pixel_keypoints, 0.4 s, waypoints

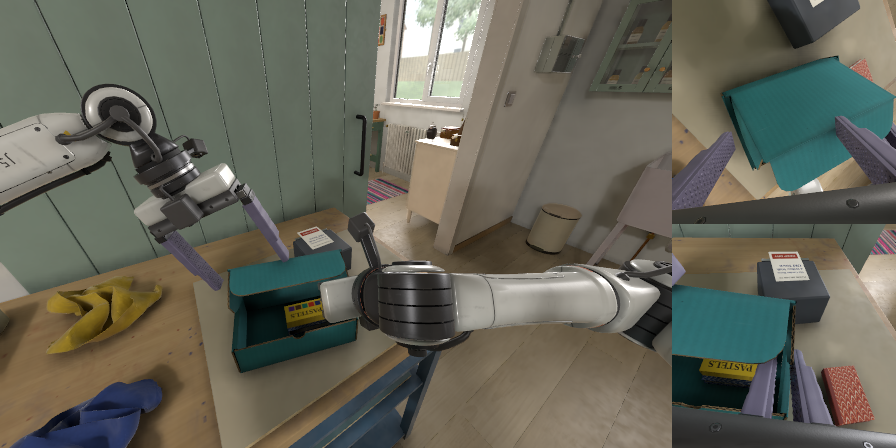R 15 119 460, -21 20 96, 96 -13 24, 16. L -151 74 413, 38 77 52, 92 -39 -9, 120. Base. Camera 451, 0 -86 -51

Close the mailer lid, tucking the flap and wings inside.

R527598502498594501515588501 L366481500448541502378584500 B500500499
